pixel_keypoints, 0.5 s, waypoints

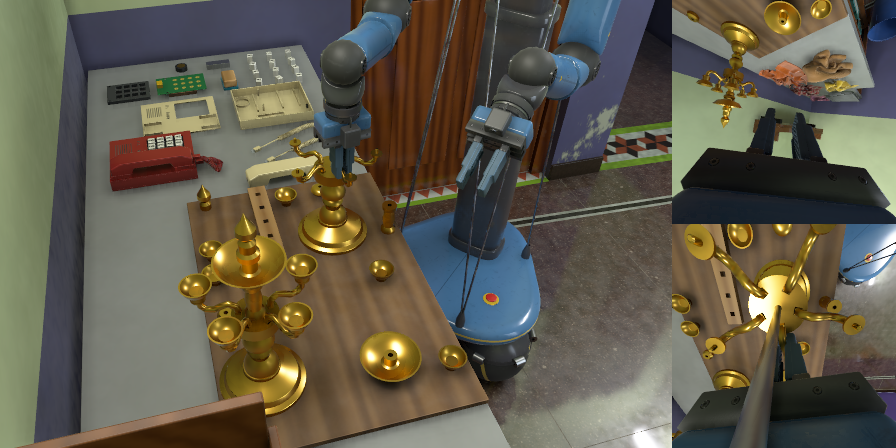R 11 -106 1241, -1 75 66, 91 -27 31, 10. L 218 -65 1025, -48 85 -21, 83 37 -42, 26. Base. Camera 955, 0 -75 -66

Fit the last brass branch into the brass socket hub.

R505339503493423500516415504 L667346500 B500500500
